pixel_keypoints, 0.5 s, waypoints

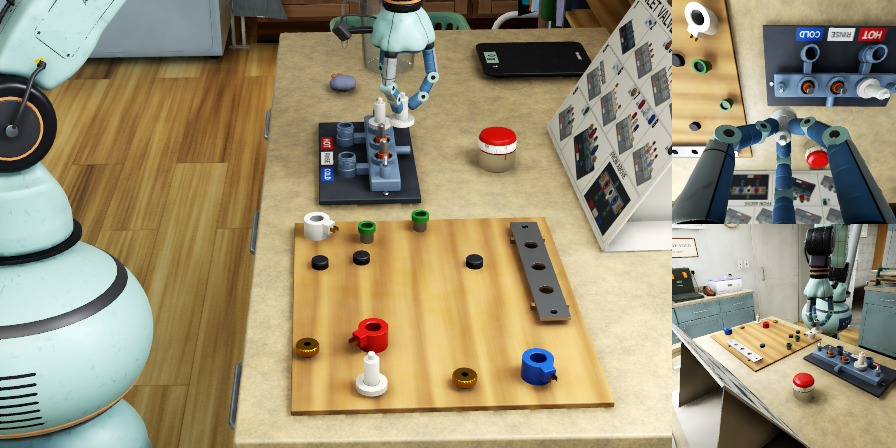R 101 -188 1675, 3 86 50, 48 -45 75, 13, tips 0 -15 146, 12 7 146, -13 7 146. Base. Camera 1697, -2 -87 -50

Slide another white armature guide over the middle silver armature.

R546182555543292556548285550t500509496i488493493m514493492 B500500500
